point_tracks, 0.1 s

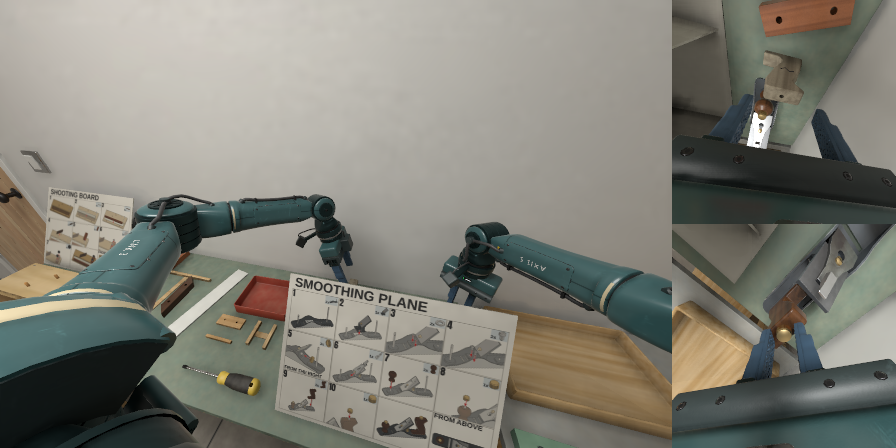R 310 206 571, 0 85 52, -68 -38 62, 25. L 29 135 643, 33 84 42, 24 -51 83, 70. Base. Camera 601, 0 -85 -53
0: (471.8, 268.8, 0.508)
1: (466.1, 309.3, 0.557)
2: (448.1, 298.7, 0.584)
10: (330.9, 235.8, 0.592)
11: (348.0, 260.0, 0.680)
12: (341.7, 281.5, 0.605)
base: (0.000, 0.000, 0.000)

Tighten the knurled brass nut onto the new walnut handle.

0: (471.7, 269.1, 0.508)
1: (466.5, 306.4, 0.564)
2: (447.2, 301.7, 0.577)
